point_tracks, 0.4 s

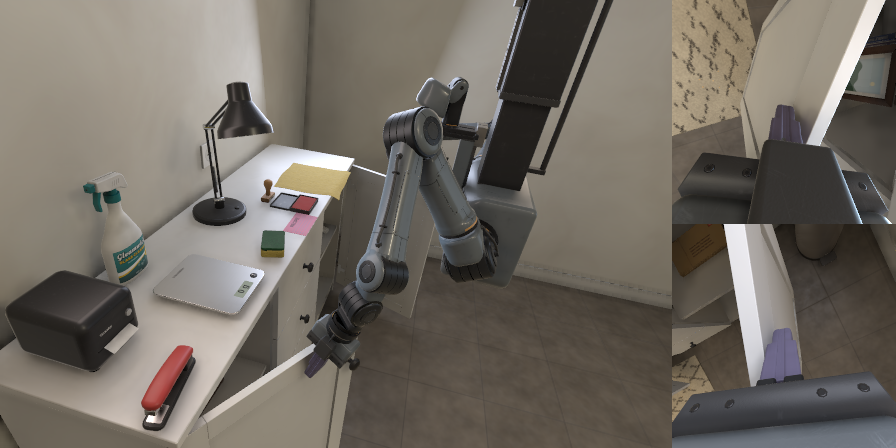R 249 -188 1735, -45 68 58, 52 -33 79, 0. L -51 316 830, -47 78 41, -74 -61 30, 0. Base. Camera 1439, 9 -86 -51
0: (404.2, 161.2, 1.666)
1: (388.7, 182.2, 1.728)
2: (390.5, 181.1, 1.743)
10: (338.0, 331.7, 0.781)
11: (308.4, 365.0, 0.833)
12: (315.0, 371.6, 0.827)
base: (0.000, 0.000, 0.000)

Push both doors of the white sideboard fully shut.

0: (394.2, 166.7, 1.611)
1: (376.4, 187.4, 1.665)
2: (378.0, 186.4, 1.682)
10: (315.0, 321.1, 0.812)
11: (283.9, 342.0, 0.880)
12: (289.0, 349.2, 0.876)
